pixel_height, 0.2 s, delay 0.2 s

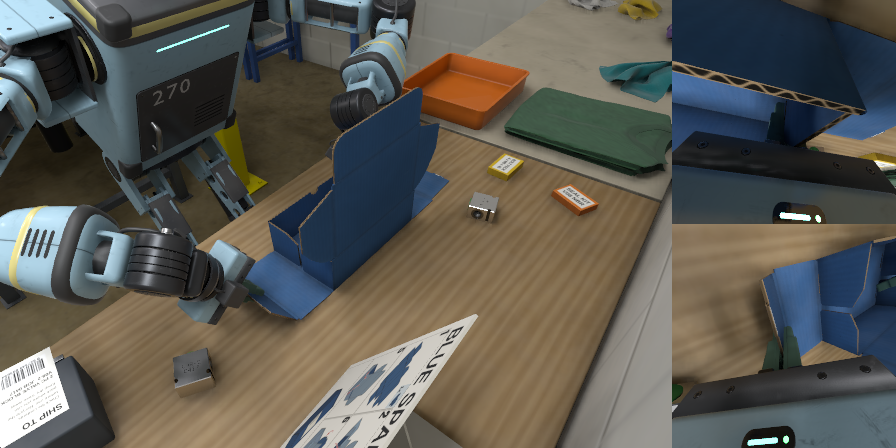R -156 556 443, 36 83 43, 54 -56 62, 2. L 88 577 690, 32 91 -27, 63 0 77, 3. Base. Camera 595, -2 68 74, 100 4 0

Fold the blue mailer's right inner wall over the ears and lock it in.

R255274076487500511498 L386206007500500500498 B500500500
